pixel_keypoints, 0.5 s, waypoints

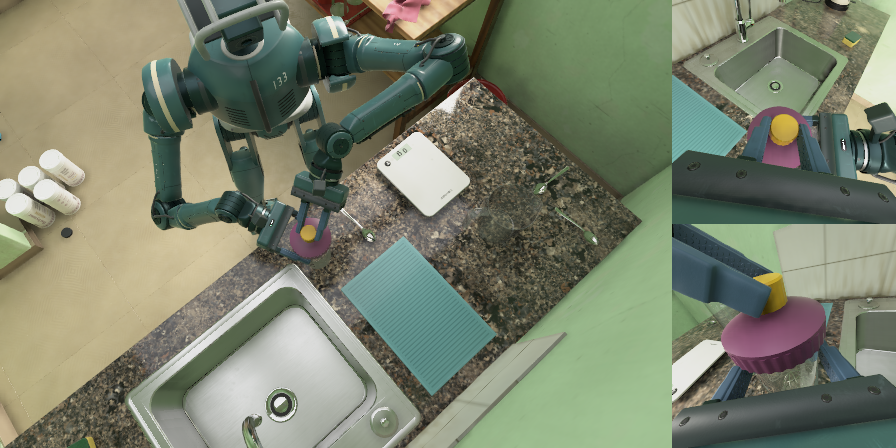R -56 47 1065, 91 41 9, -38 88 -28, 78. L -58 15 988, -26 88 40, -91 -36 20, 35. Base. Camera 2074, -4 -33 -94

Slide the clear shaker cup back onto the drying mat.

R430497502483505501469552505 L487431497459497499488515496 B500500500
